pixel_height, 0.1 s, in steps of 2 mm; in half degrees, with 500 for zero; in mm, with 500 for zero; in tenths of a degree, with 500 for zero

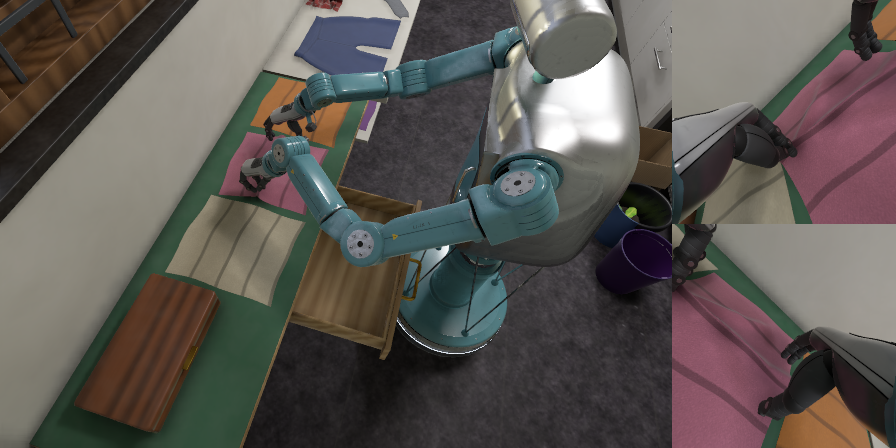R -117 877 845, -1 100 0, -96 0 28, 73, tips 15 2 124, 21 91 125, 4 90 126. L -170 879 664, 0 100 0, 96 0 -28, 0, tips 11 -51 121, 21 -43 123, 4 -62 124. Base. Camera 1696, 3 85 53, 100 -4 0

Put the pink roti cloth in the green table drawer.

R283138409500500500501t500500500i500500500m500500500 L260186409t507485493i498512494m500505498 B500500500
